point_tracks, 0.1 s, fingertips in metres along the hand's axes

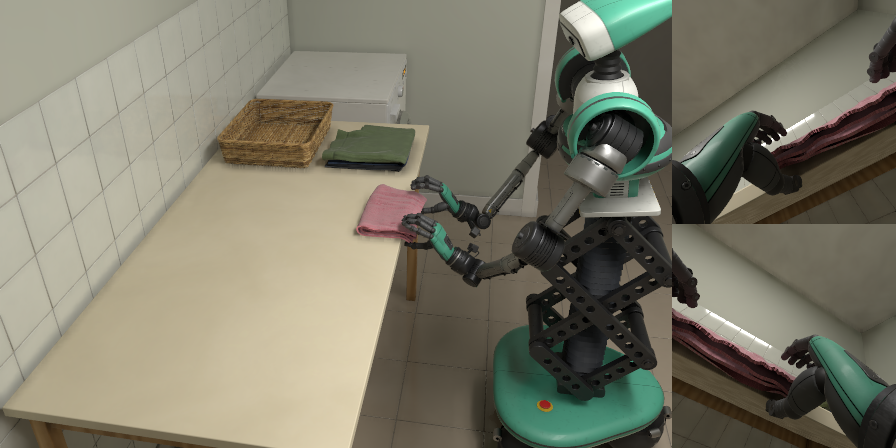R 247 -80 2123, -99 7 11, -11 -86 -50, 67, tips 15 6 124, 21 88 125, 4 88 125, -13 88 122, -28 90 109. L 206 21 1957, -93 -9 35, 10 87 49, 67, tips 15 -6 124, 21 -88 125, 4 -88 125, -13 -88 121, -28 -90 109. Base. Camera 1046, -4 -86 -52
0: (454.2, 194.2, 2.110)
1: (415.7, 209.3, 2.144)
2: (414.2, 184.6, 2.101)
3 thumb: (0.015, 0.006, 0.124)
4 index: (0.021, 0.088, 0.125)
5 middle: (0.004, 0.088, 0.125)
6 ring: (-0.013, 0.088, 0.122)
7 little: (-0.028, 0.090, 0.109)
10: (448.9, 234.5, 1.915)
11: (408.0, 243.2, 1.978)
12: (406.6, 217.0, 1.936)
13 thumb: (0.015, -0.006, 0.124)
14 index: (0.021, -0.088, 0.125)
15 middle: (0.004, -0.088, 0.125)
16 ring: (-0.013, -0.088, 0.121)
17 little: (-0.028, -0.090, 0.109)
base: (0.000, 0.000, 0.000)

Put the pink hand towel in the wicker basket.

0: (454.2, 194.0, 2.110)
1: (415.8, 209.1, 2.144)
2: (414.2, 184.4, 2.101)
5 middle: (0.004, 0.087, 0.125)
10: (448.9, 234.3, 1.914)
11: (407.9, 243.0, 1.978)
12: (406.6, 216.8, 1.936)
14 index: (0.021, -0.087, 0.125)
